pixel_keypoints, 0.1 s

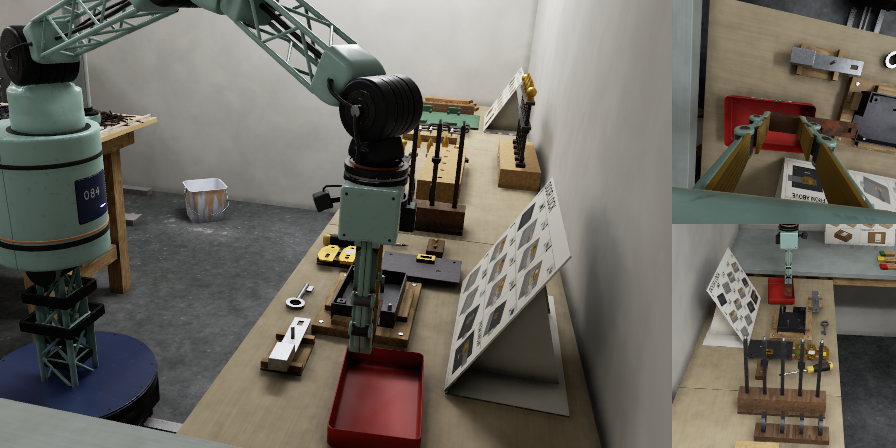R 43 158 956, -5 93 36, 18 -35 92, 51. Base. Camera 1362, 4 -93 -35

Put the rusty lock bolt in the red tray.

R529570449521697453527664447 B500500500
